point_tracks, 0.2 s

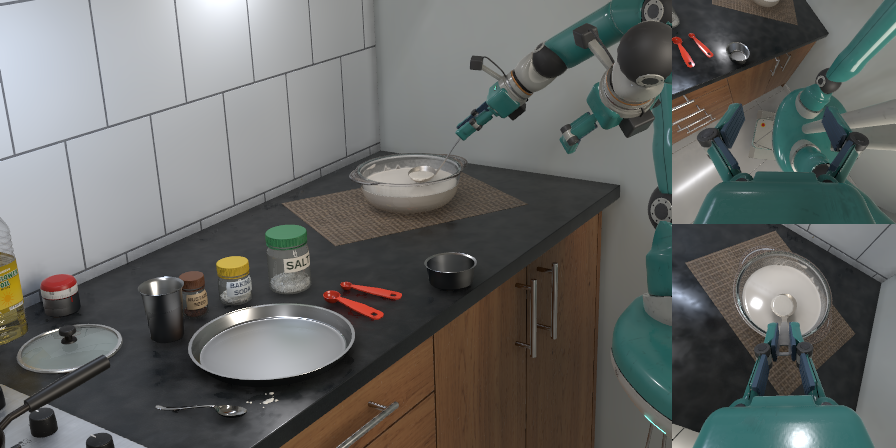R 268 -197 2036, -65 54 53, 19 -56 81, 13. L 363 -129 1338, 3 28 96, 91 -41 9, 96. Camera 707, -6 -94 -34
0: (507.2, 92.9, 1.972)
1: (463.4, 132.1, 2.023)
2: (464.7, 124.4, 2.049)
10: (623.6, 93.0, 1.223)
11: (638.4, 111.7, 1.344)
12: (563.6, 146.1, 1.333)

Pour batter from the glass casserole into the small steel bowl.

0: (507.6, 91.5, 1.973)
1: (463.4, 128.5, 2.028)
2: (465.2, 124.8, 2.045)
10: (623.8, 92.9, 1.223)
11: (638.6, 111.7, 1.344)
12: (563.9, 146.0, 1.333)
